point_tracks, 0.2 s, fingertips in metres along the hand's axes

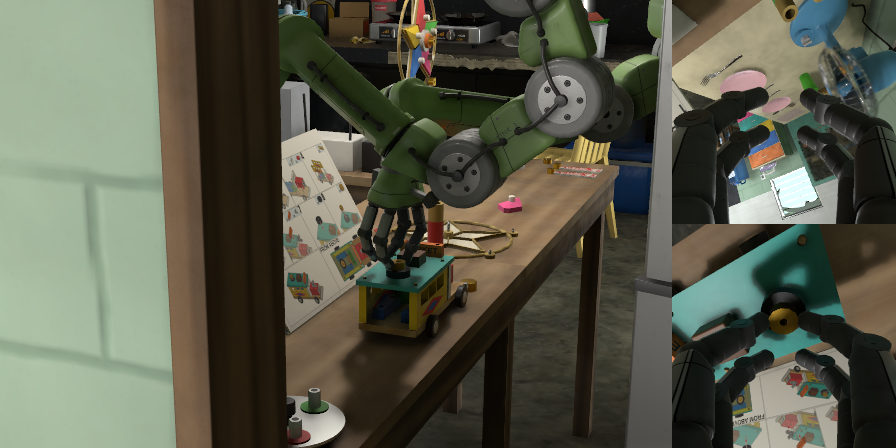R 89 51 1807, -7 93 35, -74 18 -64, 21, tips 19 -18 147, 18 19 147, -18 18 146, -18 -17 146. L -223 -103 1675, -65 61 46, -68 -19 -70, 25, tips 18 20 147, 18 -21 147, -18 -20 146, -18 20 147. Base. Camera 677, -1 -96 -27
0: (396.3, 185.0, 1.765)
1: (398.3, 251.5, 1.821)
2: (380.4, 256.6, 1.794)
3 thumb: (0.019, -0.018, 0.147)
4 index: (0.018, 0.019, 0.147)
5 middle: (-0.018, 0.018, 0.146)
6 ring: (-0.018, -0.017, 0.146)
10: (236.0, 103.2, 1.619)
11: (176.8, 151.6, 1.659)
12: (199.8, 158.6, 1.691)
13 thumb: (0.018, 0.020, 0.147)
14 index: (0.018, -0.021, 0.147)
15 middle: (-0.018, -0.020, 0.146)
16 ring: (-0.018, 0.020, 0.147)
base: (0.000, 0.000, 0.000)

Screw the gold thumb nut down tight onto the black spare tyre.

0: (396.6, 184.9, 1.765)
1: (397.1, 252.3, 1.816)
2: (384.4, 254.9, 1.802)
3 thumb: (0.019, -0.012, 0.143)
4 index: (0.018, 0.008, 0.142)
5 middle: (-0.018, 0.008, 0.142)
6 ring: (-0.018, -0.007, 0.142)
10: (236.0, 103.3, 1.619)
11: (176.7, 151.6, 1.659)
12: (199.8, 158.6, 1.690)
13 thumb: (0.018, 0.021, 0.146)
